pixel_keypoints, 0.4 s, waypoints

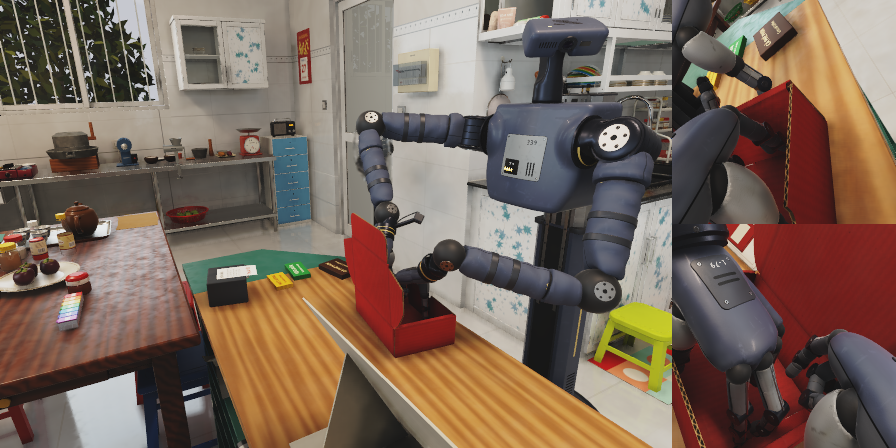R 141 171 1116, 17 98 2, -52 11 -85, 48, tips 4 2 119, 15 87 120, 7 44 74, -9 40 66, -21 39 60. L 193 213 1098, -6 92 38, 62 33 -71, 89, tips 15 12 123, 21 -89 129, 5 -96 127, -10 -40 66, -21 -39 59. Base. Camera 1299, -3 -96 -29

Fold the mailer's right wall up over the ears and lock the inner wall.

R544532493557593485549600497t519512499i500500500m500500501r499500500l500500500 L574558514586633510554603516t500500500i507462485m503479495r500500499l500500499 B500500499
